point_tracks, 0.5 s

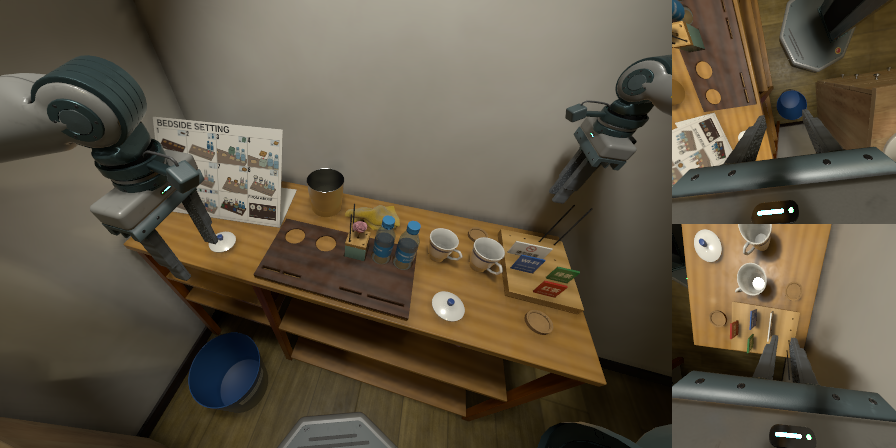R 542 -74 650, -1 67 74, 29 -71 64, 22. L -242 52 461, 0 67 74, -30 71 -64, 68. Base. Camera 655, 0 -67 -74
0: (593.6, 149.4, 0.561)
1: (560.0, 198.3, 0.636)
2: (555.7, 187.2, 0.663)
10: (161.3, 202.5, 0.372)
11: (177.8, 274.2, 0.433)
12: (210.0, 234.4, 0.489)
base: (0.000, 0.000, 0.000)

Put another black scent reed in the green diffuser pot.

0: (628.0, 154.2, 0.570)
1: (591.2, 201.7, 0.646)
2: (585.8, 190.6, 0.673)
10: (161.4, 202.4, 0.372)
11: (177.8, 274.2, 0.433)
12: (210.0, 234.4, 0.489)
